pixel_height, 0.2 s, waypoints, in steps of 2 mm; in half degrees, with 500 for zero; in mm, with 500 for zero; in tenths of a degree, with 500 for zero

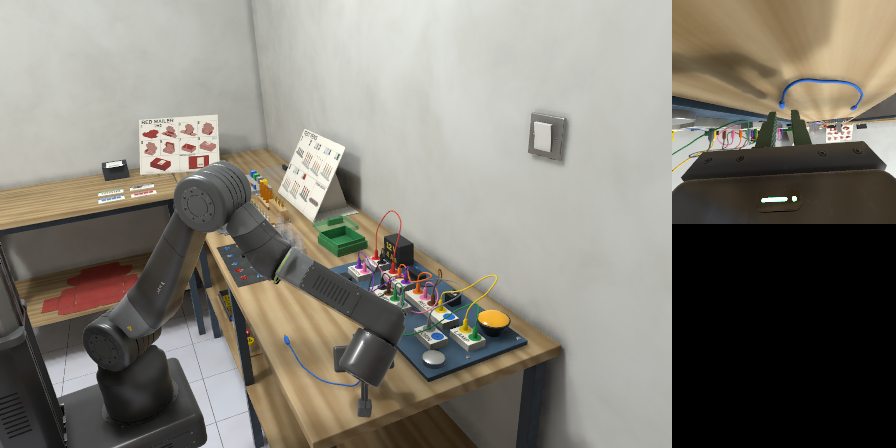R 12 647 841, -4 59 81, -100 0 -4, 20. Base. Camera 1483, -2 38 92, 100 6 0

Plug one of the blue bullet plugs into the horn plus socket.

R360356411502502501500 B500500500
